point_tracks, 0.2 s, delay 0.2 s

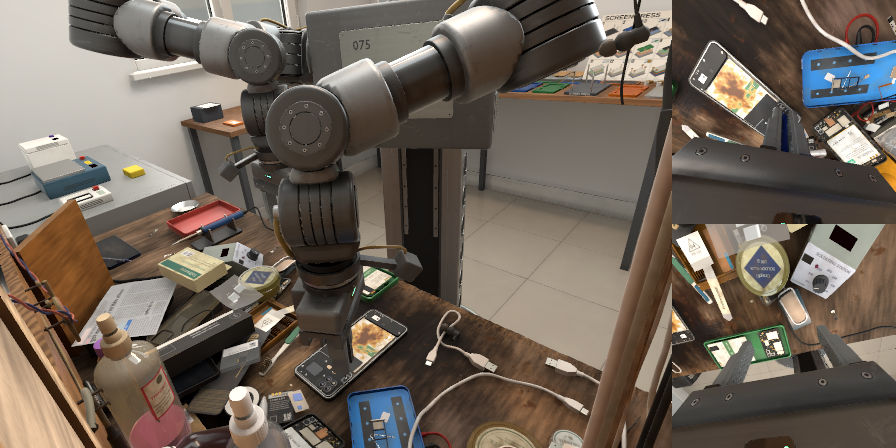R -82 5 724, 11 88 47, -68 -27 68, 88. L 8 168 500, 12 88 47, -27 48 -84, 8. Base. Camera 425, -11 -88 -47
0: (277.8, 163.0, 0.668)
1: (308.9, 234.8, 0.687)
2: (272.5, 218.1, 0.760)
10: (330.1, 279.2, 0.444)
11: (338.8, 366.3, 0.488)
12: (344.5, 349.1, 0.512)
base: (0.000, 0.000, 0.000)

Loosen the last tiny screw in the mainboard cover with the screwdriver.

0: (277.7, 163.0, 0.668)
1: (308.9, 234.8, 0.687)
2: (272.4, 218.2, 0.760)
10: (330.8, 281.0, 0.445)
11: (347.6, 363.3, 0.494)
12: (337.3, 354.5, 0.508)
